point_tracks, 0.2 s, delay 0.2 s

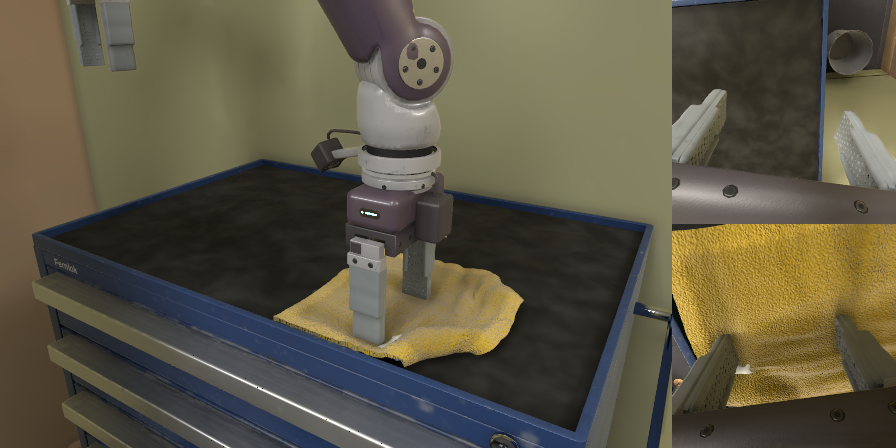R 55 76 511, 1 93 37, 56 -31 77, 84. L -285 -205 664, 1 93 36, -66 -26 70, 94. Camera 274, -1 -93 -36
0: (397.1, 182.6, 0.467)
1: (364.9, 328.5, 0.471)
2: (417.5, 281.6, 0.551)
10: (87.6, -51.2, 0.621)
11: (89.4, 55.0, 0.704)
12: (122.9, 59.5, 0.625)

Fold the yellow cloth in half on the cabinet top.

0: (447.8, 180.7, 0.484)
1: (417.5, 321.7, 0.488)
2: (460.2, 277.0, 0.569)
10: (87.7, -51.3, 0.620)
11: (89.5, 55.0, 0.704)
12: (123.0, 59.4, 0.624)
